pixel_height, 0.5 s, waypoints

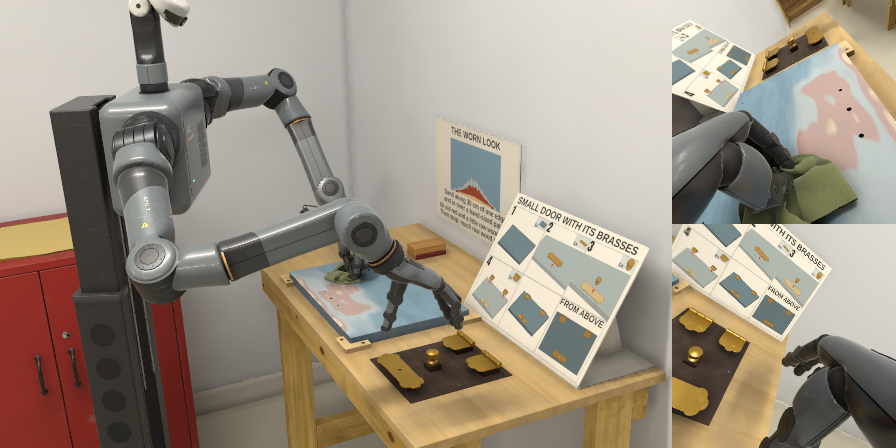R 117 609 1209, 0 100 0, 98 0 21, 96, tips 17 -13 122, 29 106 123, 6 107 125, -18 107 121. L 4 758 1791, -5 100 -6, -67 1 74, 0, tips 16 -44 120, 25 -59 125, 6 -57 125, -13 -51 121. Camera 803, -2 33 94, 100 5 0

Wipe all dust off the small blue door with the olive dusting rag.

R418318195500500500500t500500500r500500500 L359285040501500501500t506472484i498525489m500512494r500500500
